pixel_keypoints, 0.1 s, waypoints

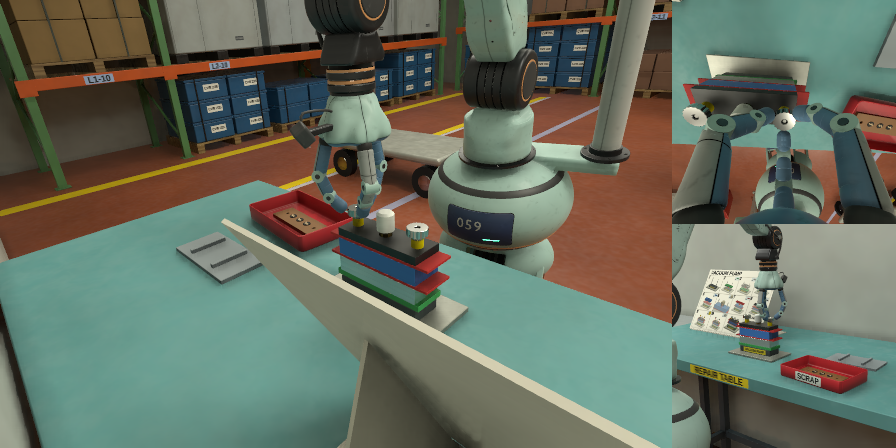R 30 -30 567, 7 90 43, -29 -39 87, 26, tips 0 -21 146, 20 8 146, -18 10 146. Base. Camera 357, -7 -90 -42

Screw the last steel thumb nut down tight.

R516338500527477497515459504t500500500i500500500m499501499 B500499500
